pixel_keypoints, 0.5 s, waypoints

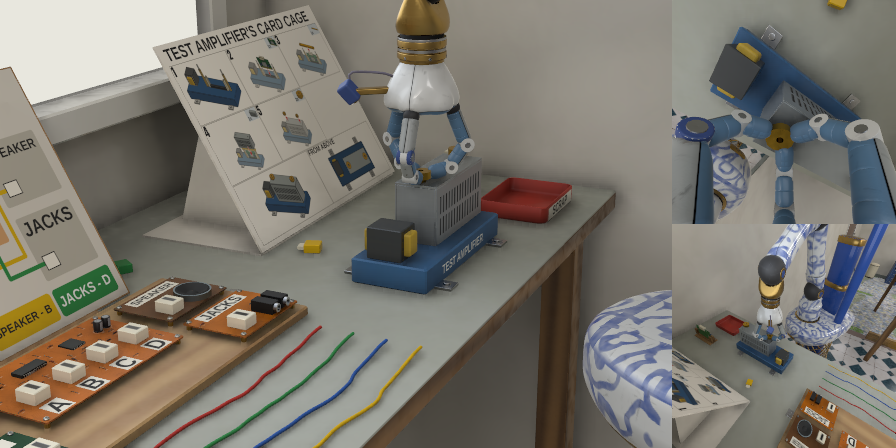R 106 -56 1392, 2 95 32, 38 -31 87, 18, tips 0 -21 132, 12 8 131, -13 8 132. Camera 503, -2 -95 -32

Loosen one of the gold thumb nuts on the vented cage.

R581290499589434506574430493t500508496i492494494m509494494
